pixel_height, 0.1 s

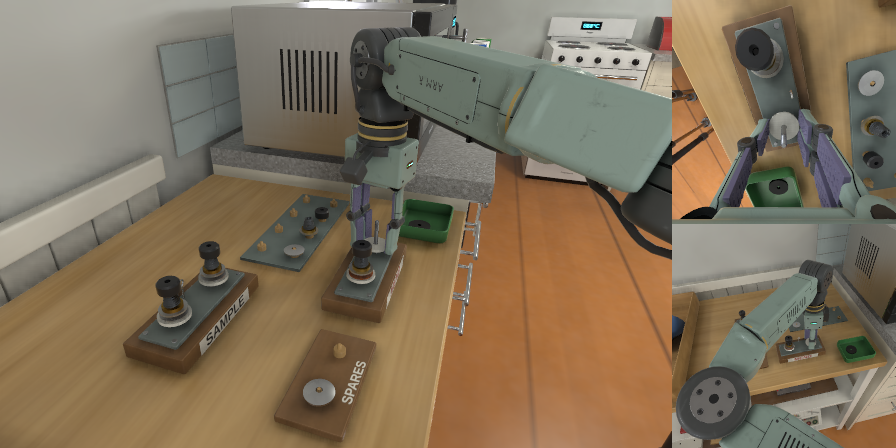R 62 317 547, 0 100 0, -84 0 55, 36. Camera 369, 0 48 88, 100 -1 0

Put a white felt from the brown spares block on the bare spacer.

R375236051500500500510
